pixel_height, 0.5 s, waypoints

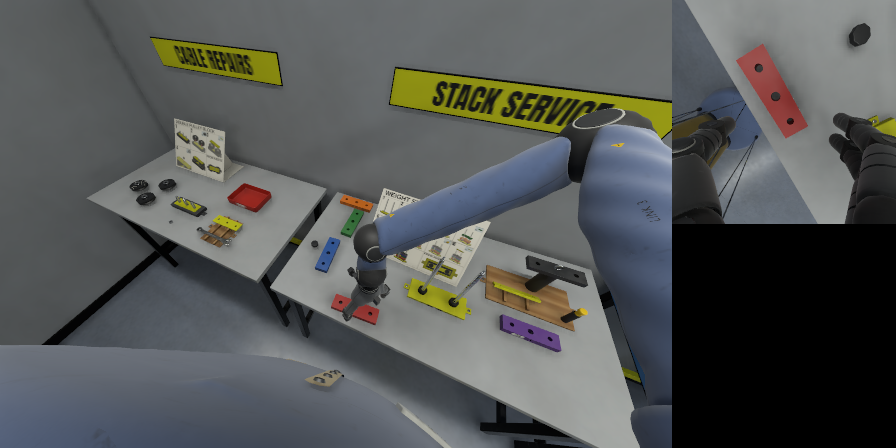R 99 777 308, 4 100 8, 81 -8 58, 128, tips 0 -76 176, 15 75 178, -15 75 178. Base. Camera 890, 0 75 66, 100 0 0

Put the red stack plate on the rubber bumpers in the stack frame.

R354306076492435498501t500499501i500500501m500500500 B500500500
